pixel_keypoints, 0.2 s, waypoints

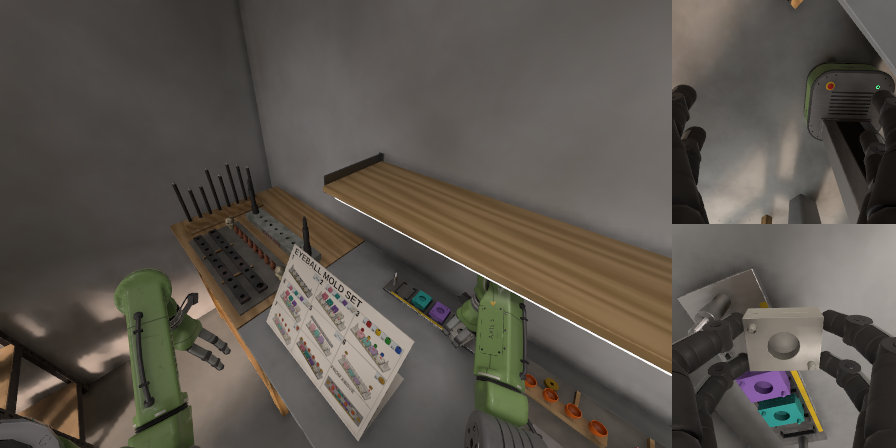R 370 320 693, -1 76 65, -90 28 -33, 53, tips 18 -35 147, 18 34 147, -18 34 146, -18 -35 147. L -353 327 585, 0 81 59, 100 4 -6, 126, tips 18 74 147, 18 -74 147, -18 -74 147, -18 74 147. Base. Camera 747, 0 -80 -59

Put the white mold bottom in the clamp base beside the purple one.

R639624514629647513615661517t500507499i500489498m500489498r500512498 L339655499386697499330691499 B500500500
